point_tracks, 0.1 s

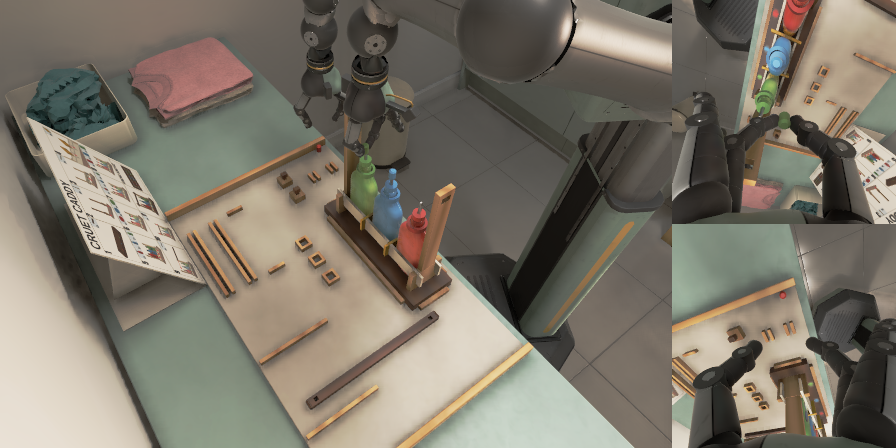R -34 -256 1184, 0 61 80, 94 -27 20, 51, tips 0 -35 145, 23 100 132, 0 34 147, -23 102 129. L 54 -148 914, 0 60 80, -63 62 -46, 8, tips 0 14 145, 23 -84 143, 0 -12 147, -23 -78 145. Base. Camera 949, -1 -60 -80
0: (319.6, 75.8, 1.088)
1: (307.1, 121.0, 1.177)
2: (334.7, 114.3, 1.191)
3: (0.000, -0.035, 0.145)
4: (0.023, 0.100, 0.132)
5: (0.000, 0.034, 0.147)
6: (-0.023, 0.102, 0.129)
10: (367.3, 91.9, 0.817)
11: (359.2, 148.1, 0.907)
12: (368.4, 139.9, 0.920)
13: (0.000, 0.014, 0.145)
14: (0.023, -0.084, 0.143)
15: (0.000, -0.012, 0.147)
16: (-0.023, -0.078, 0.145)
base: (0.000, 0.000, 0.000)

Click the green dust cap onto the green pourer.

0: (319.5, 75.8, 1.088)
1: (306.9, 120.9, 1.176)
2: (334.7, 114.3, 1.191)
4: (0.023, 0.103, 0.128)
6: (-0.023, 0.103, 0.129)
10: (366.9, 85.6, 0.844)
11: (360.4, 139.5, 0.936)
12: (366.7, 133.9, 0.945)
13: (0.000, 0.006, 0.141)
14: (0.023, -0.089, 0.140)
15: (0.000, 0.002, 0.141)
